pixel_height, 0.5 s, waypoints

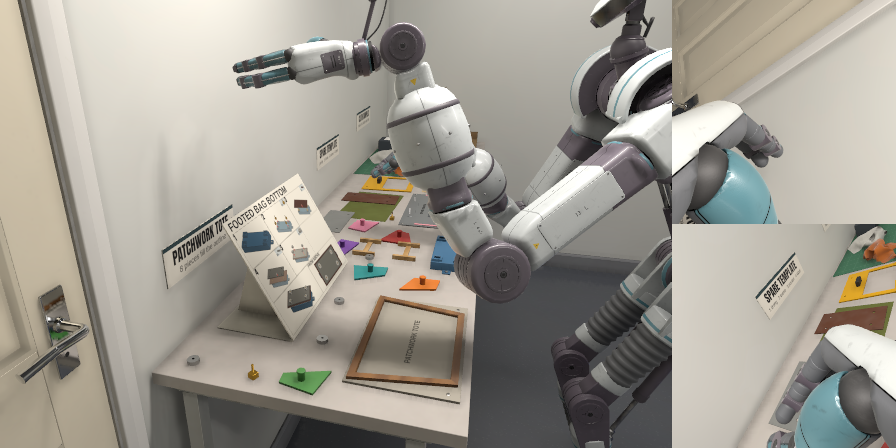R 121 394 1444, -85 53 -6, 1 13 99, 1, tips 21 42 152, 24 73 154, 9 54 92. L -126 48 982, -76 9 64, 62 -19 76, 119, tips 21 14 152, 30 -130 154, 6 -130 154. Base. Camera 636, 0 36 93, 100 1 0

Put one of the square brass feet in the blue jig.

R388211158505486490505t500497500i500504501m500500501 L269061588500500500500t500500500i500500500m500500500
